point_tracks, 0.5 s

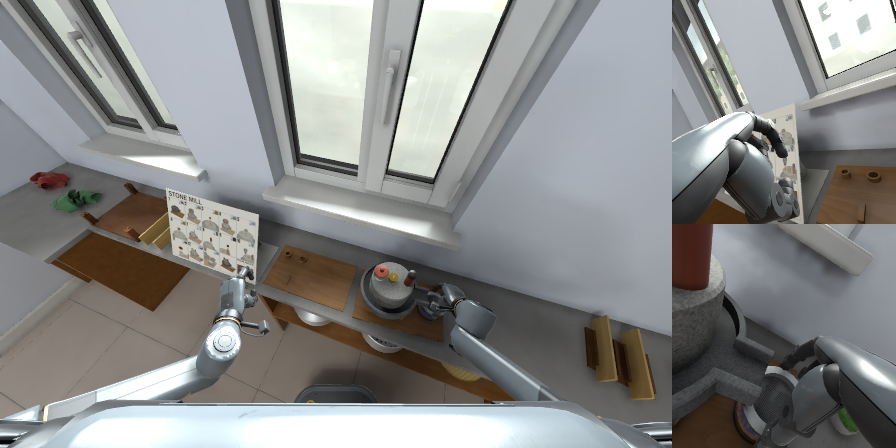R 349 273 779, -14 60 78, 38 -70 61, 57, tips 16 -6 124, 28 90 125, 6 45 64, -14 43 56. L -253 184 678, 9 8 99, 37 92 -11, 13, tips 17 -26 108, 26 -67 109, 6 -44 75, -13 -40 67. Base. Head 0 50. Camera 848, 0 -64 -77
0: (454.7, 288.6, 0.685)
1: (434.0, 311.9, 0.756)
2: (436.5, 291.7, 0.802)
3: (0.016, -0.006, 0.124)
4: (0.028, 0.090, 0.125)
5: (0.006, 0.045, 0.064)
6: (-0.014, 0.043, 0.056)
10: (229.3, 292.6, 0.559)
11: (253.2, 288.9, 0.676)
12: (249.6, 278.5, 0.680)
13: (0.017, -0.026, 0.108)
14: (0.026, -0.067, 0.109)
15: (0.006, -0.044, 0.075)
16: (-0.013, -0.040, 0.067)
base: (0.000, 0.000, 0.000)
head: (0.002, 0.873)

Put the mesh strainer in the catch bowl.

0: (453.4, 290.2, 0.692)
1: (433.5, 310.8, 0.768)
2: (435.5, 294.6, 0.805)
3: (0.018, 0.004, 0.126)
4: (0.027, 0.081, 0.125)
6: (-0.013, 0.043, 0.056)
10: (229.2, 292.6, 0.559)
11: (253.2, 288.9, 0.676)
12: (249.6, 278.5, 0.680)
13: (0.017, -0.025, 0.107)
15: (0.006, -0.044, 0.074)
16: (-0.013, -0.040, 0.066)
head: (0.005, 0.872)
